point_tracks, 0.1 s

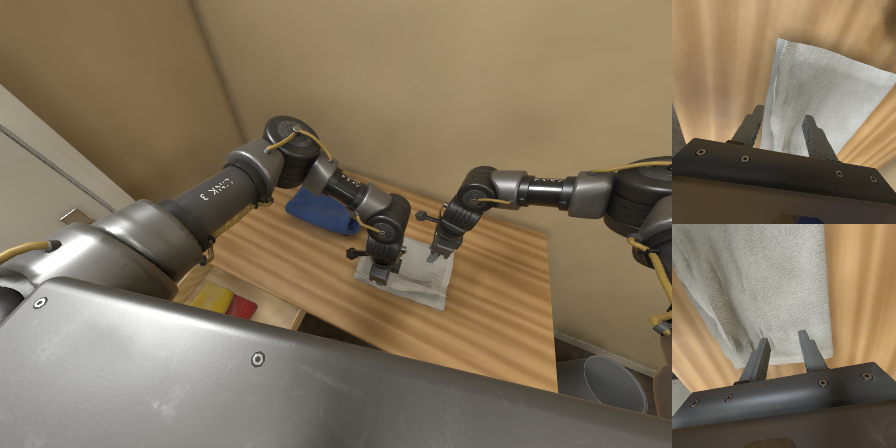R 310 94 723, -1 59 81, 40 -74 55, 40. L 144 150 686, 16 50 85, 38 -83 42, 55. Base. Head 12 56. Camera 1533, 0 -56 -83
0: (446.7, 231.4, 0.626)
1: (429.7, 260.0, 0.706)
2: (432.7, 244.9, 0.739)
10: (382.9, 257.3, 0.584)
11: (385.4, 260.9, 0.702)
12: (378.4, 283.3, 0.671)
base: (0.000, 0.000, 0.000)
head: (0.209, 0.978)

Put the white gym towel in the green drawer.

0: (438.8, 223.8, 0.652)
1: (423.2, 252.6, 0.731)
2: (426.2, 238.5, 0.765)
10: (391.3, 261.2, 0.586)
11: (392.4, 264.5, 0.703)
12: (385.7, 286.9, 0.671)
head: (0.211, 0.976)
